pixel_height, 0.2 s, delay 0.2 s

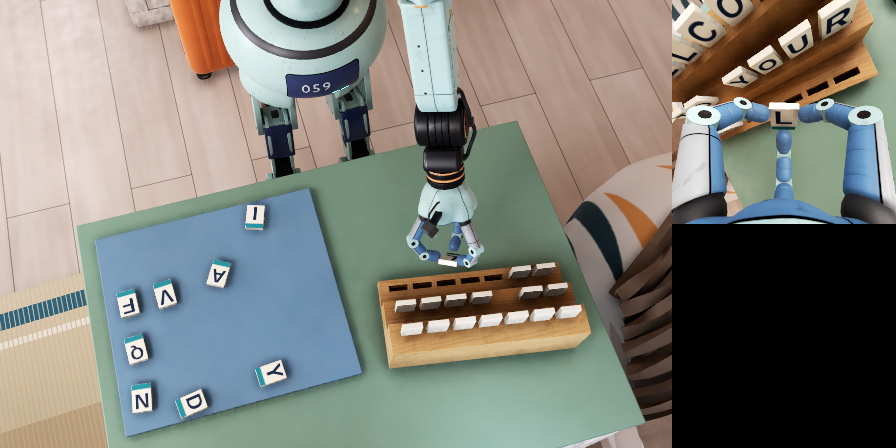R 192 1209 479, 13 83 -54, -58 51 64, 29, tips 0 -26 133, 22 13 133, -15 8 130. Base. Camera 1291, 0 91 41, 100 0 0

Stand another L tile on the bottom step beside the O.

R498266079467474520485t500505497i496493497m500500500 B500500500
